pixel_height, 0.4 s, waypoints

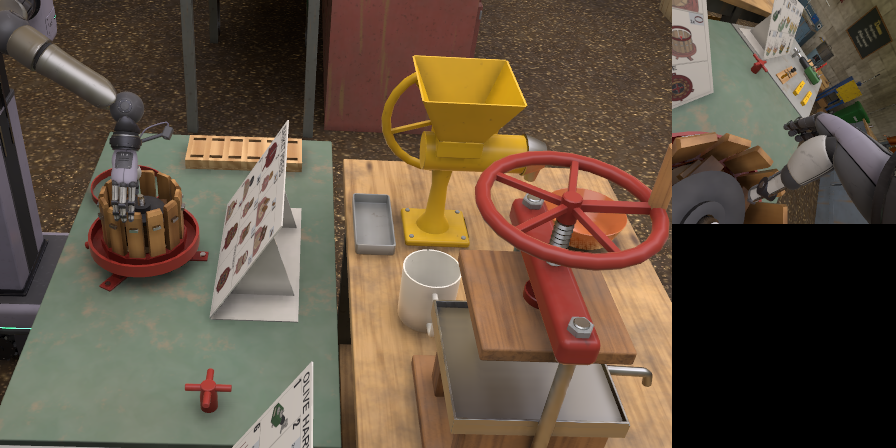R -371 1013 1371, -1 100 -2, 4 -2 -100, 81, tips 13 -10 103, 18 89 104, 4 89 105, -10 89 102. Base. Camera 1225, 4 60 80, 100 -6 0

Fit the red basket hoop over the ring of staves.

R132194227500500500494t500508501i500493501m500492500r500492500 B500500500
